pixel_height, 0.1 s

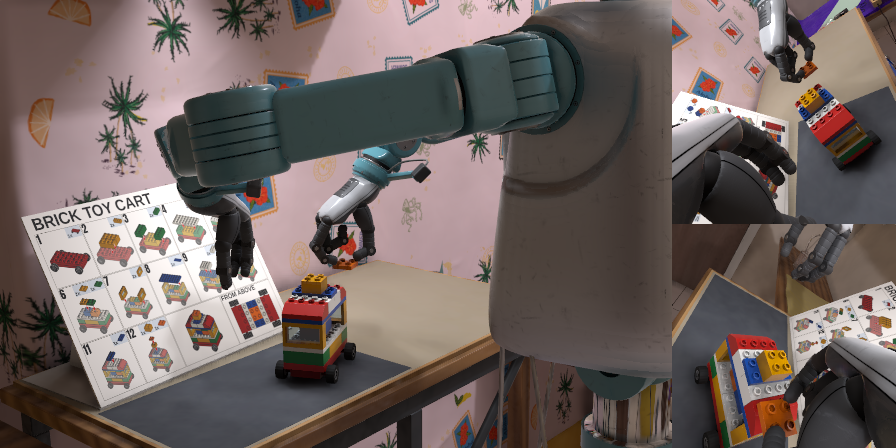R 4 421 1490, 3 100 -1, -91 2 -40, 16, tips 17 25 107, 17 67 108, 6 45 63. L -152 378 1307, 0 100 0, -21 0 -98, 42, tips 16 -18 125, 24 -75 125, 7 -75 126. Base. Camera 585, -1 23 97, 100 2 0

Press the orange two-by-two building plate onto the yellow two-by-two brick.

R322262177500495500485t502519492i503483491m500500500 L232272207t500500500i500499500m500499500 B500500500
